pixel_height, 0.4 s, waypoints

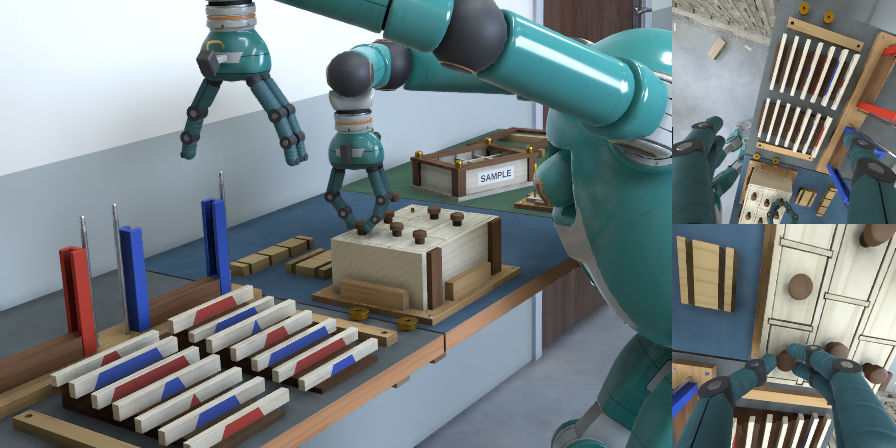R 18 471 1703, 3 100 -1, 92 -3 -39, 13, tips 0 -16 145, 12 12 147, -12 16 146. L -128 270 1328, 1 100 0, -92 1 39, 126, tips 0 75 145, 12 -74 147, -12 -74 147. Base. Camera 598, -1 27 96, 100 5 0

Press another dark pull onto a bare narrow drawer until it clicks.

R360215135500500500530t500483500i500520499m500516500 L240148328 B500500500
